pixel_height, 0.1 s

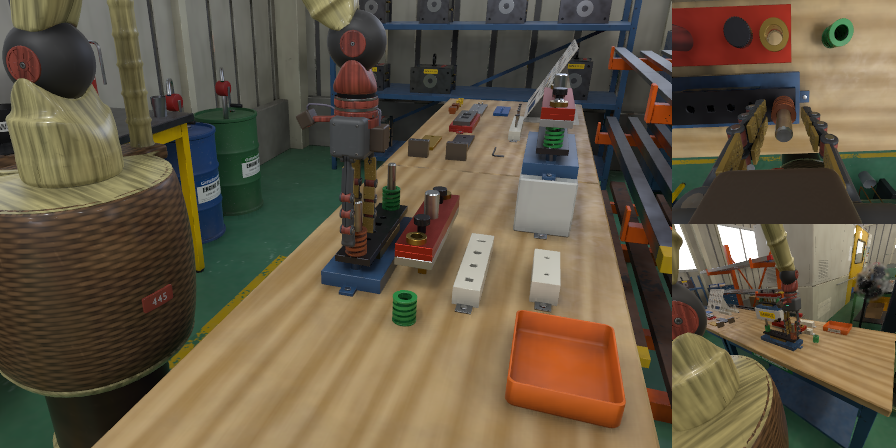R 25 332 775, -1 100 0, -35 -1 -94, 50. Base. Camera 430, -1 39 92, 100 1 0

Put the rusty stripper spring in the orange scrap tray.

R354233085500500499500 B500500500
